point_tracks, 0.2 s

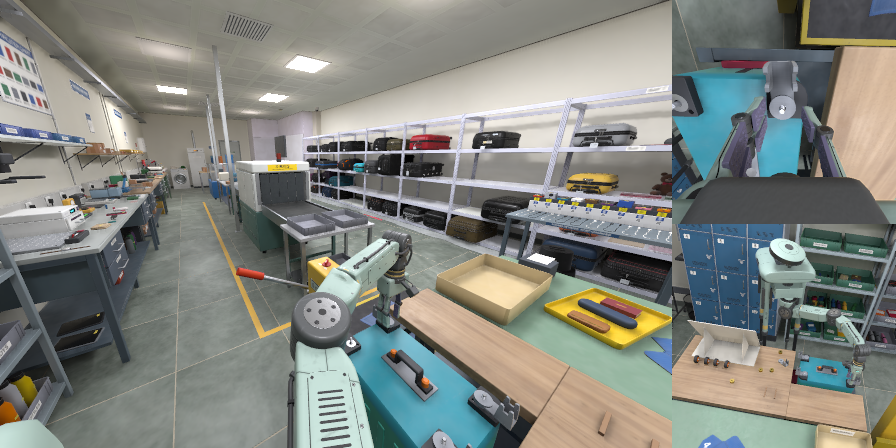R 172 290 723, 0 96 29, 83 -16 53, 46. Base. Head 37 17. Camera 535, 0 -96 -29
0: (391.9, 281.0, 0.688)
1: (381.7, 318.4, 0.705)
2: (396.3, 310.6, 0.740)
base: (0.000, 0.000, 0.000)
head: (0.650, 0.293)

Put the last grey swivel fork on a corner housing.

0: (397.9, 275.2, 0.655)
1: (385.6, 314.8, 0.671)
2: (403.3, 306.4, 0.708)
